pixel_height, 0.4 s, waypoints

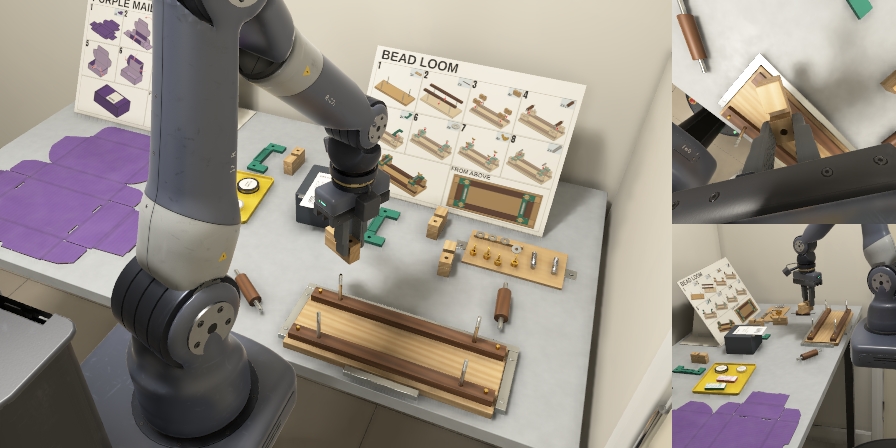R 35 639 726, 0 100 0, 78 0 63, 22. Base. Camera 789, 1 64 77, 100 -2 0

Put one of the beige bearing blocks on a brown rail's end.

R310284137499446500478 B500500500
